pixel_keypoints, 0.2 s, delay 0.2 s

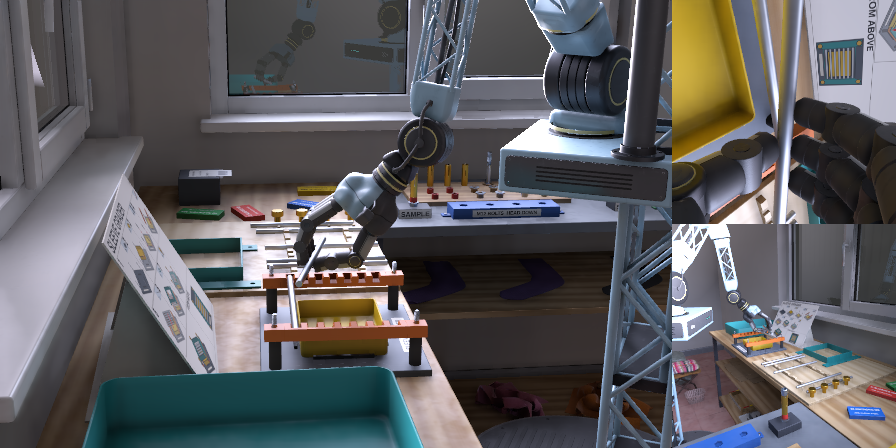R -34 55 1582, -66 69 30, -74 -67 -9, 6, tips 0 -15 175, 30 14 178, 0 14 178, -30 14 178. Base. Camera 627, 0 -96 -28

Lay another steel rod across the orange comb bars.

R529513479482591468473579466t500517492i500491496m500490496r500490496
